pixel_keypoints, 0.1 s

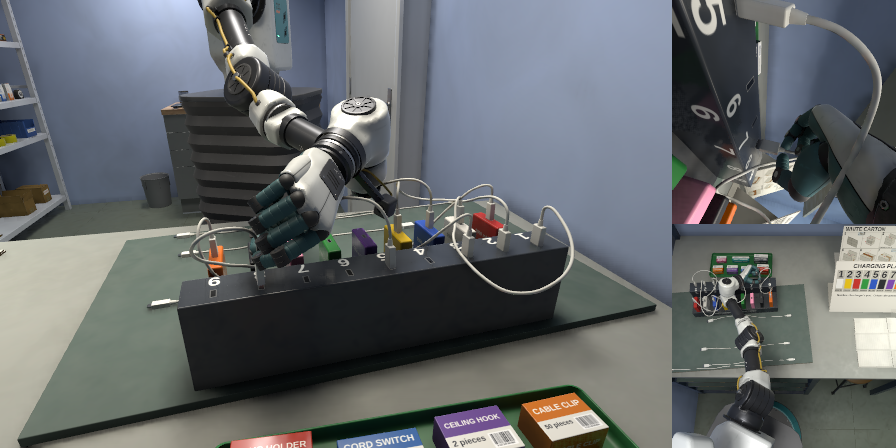R -92 36 407, -82 58 -4, 27 31 -91, 0, tips 17 34 107, 19 54 108, 7 43 67, -9 40 60, -21 39 54. Base. Camera 347, -2 -92 -39

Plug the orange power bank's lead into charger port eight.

R505457505411550504412561505t501508496i501493496m500500497r500501498l500500499 B500500500
